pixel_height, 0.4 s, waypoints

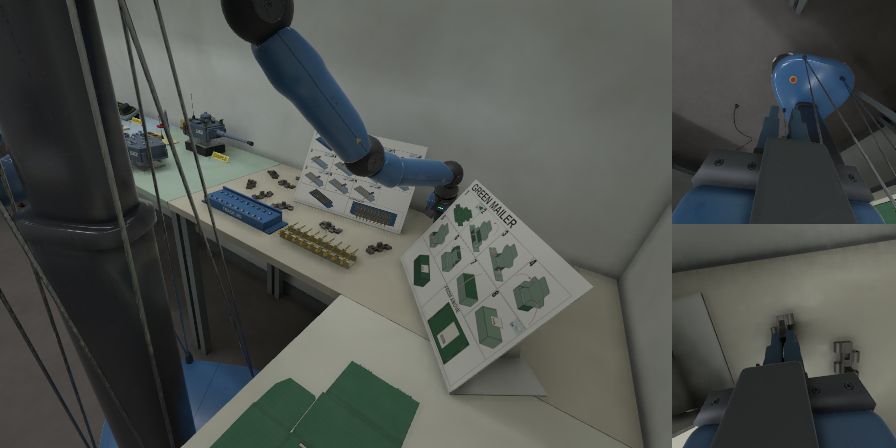R 399 519 963, 18 94 29, 86 0 -51, 7. L -554 459 771, 0 100 0, 100 0 -8, 17. Base. Camera 547, 5 49 87, 100 -9 0

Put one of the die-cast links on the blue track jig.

R422205120500500500493 L111213089500500500500 B500500500
